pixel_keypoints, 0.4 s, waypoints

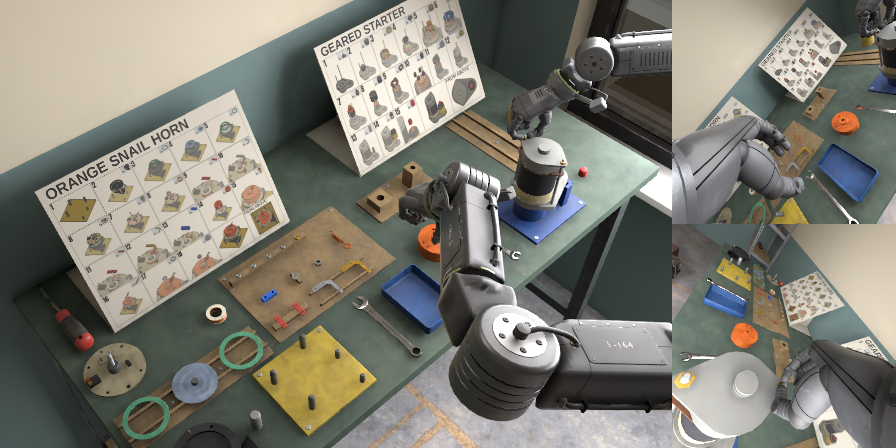R 372 -169 1471, -4 66 75, -99 8 -12, 0, tips 14 30 90, 15 48 92, 5 36 57, -8 34 51, -17 33 46. L 147 6 1193, 1 67 74, 44 66 -61, 37, tips 13 -14 105, 20 -64 105, 6 -64 106, -8 -34 55, -18 -32 50. Base. Camera 1164, -1 -67 -74

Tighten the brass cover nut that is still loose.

R701303499690375499680370503t504522484i505478482m500500498r500500498l500500498 L595424500598521501581489499t501500500i500500500m500500500r500500500l500500499 B500500500
